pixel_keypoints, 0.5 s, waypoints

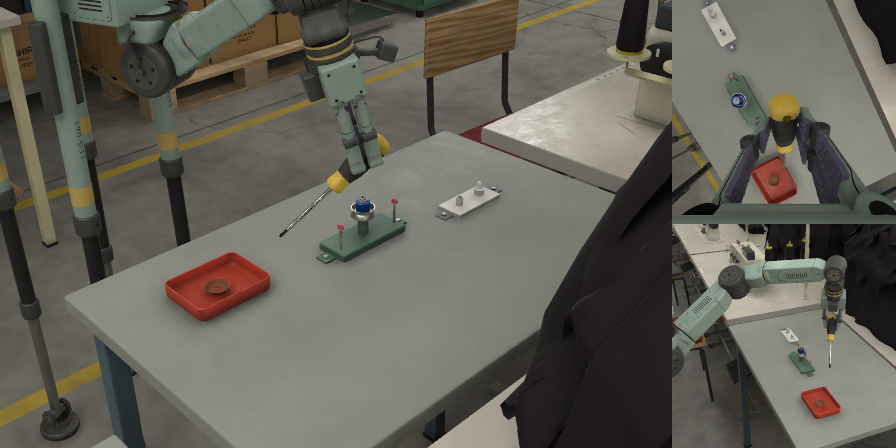R 34 -101 1188, 27 81 53, 24 47 -85, 33. Base. Camera 725, -2 -86 -50

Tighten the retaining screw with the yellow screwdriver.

R460209564522295518519301542 B500500500
